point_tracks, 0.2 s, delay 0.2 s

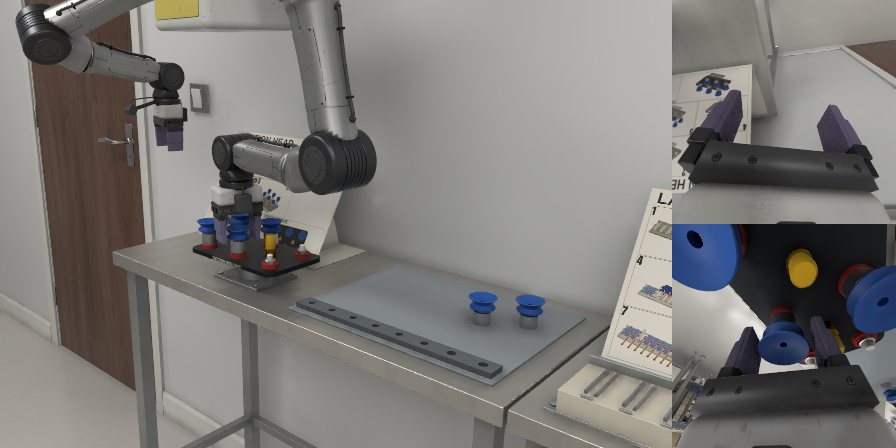R -204 21 1386, -1 96 27, 88 -12 45, 61. L -439 -212 1751, -1 97 26, -50 -23 83, 94. Base. Camera 489, 1 -97 -26
0: (235.3, 176.8, 1.354)
1: (218.4, 235.8, 1.368)
2: (255.5, 230.9, 1.405)
10: (165.9, 96.5, 1.719)
11: (162.2, 140.0, 1.798)
12: (175.0, 145.6, 1.703)
base: (0.000, 0.000, 0.000)

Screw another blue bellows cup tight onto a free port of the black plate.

0: (234.8, 176.6, 1.356)
1: (233.9, 235.9, 1.368)
2: (239.6, 230.4, 1.407)
10: (165.8, 96.5, 1.719)
11: (162.2, 139.9, 1.798)
12: (174.9, 145.6, 1.703)
